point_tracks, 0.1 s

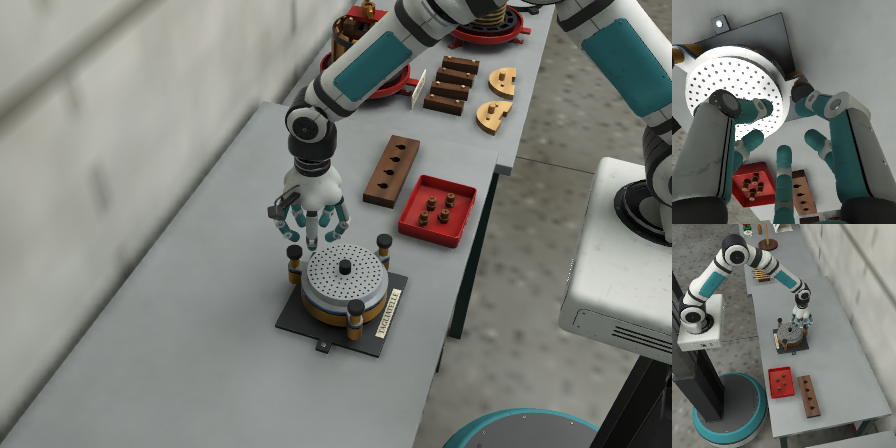R -42 12 1221, -2 72 70, -1 -70 72, 47, tips 0 -32 146, 30 -10 147, 19 26 147, -18 26 146, -30 -10 146. Base. Camera 1010, 2 -72 -69
0: (311.5, 178.7, 1.137)
1: (311.3, 243.2, 1.197)
2: (312.0, 216.7, 1.245)
3: (0.000, -0.032, 0.146)
4: (0.030, -0.010, 0.147)
5: (0.019, 0.026, 0.147)
6: (-0.018, 0.026, 0.146)
7: (-0.030, -0.010, 0.146)
base: (0.000, 0.000, 0.000)

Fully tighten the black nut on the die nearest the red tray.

0: (346.2, 172.4, 1.144)
1: (349.0, 236.8, 1.203)
2: (340.2, 211.3, 1.251)
5: (0.019, 0.027, 0.146)
6: (-0.019, 0.026, 0.146)
7: (-0.031, -0.010, 0.146)
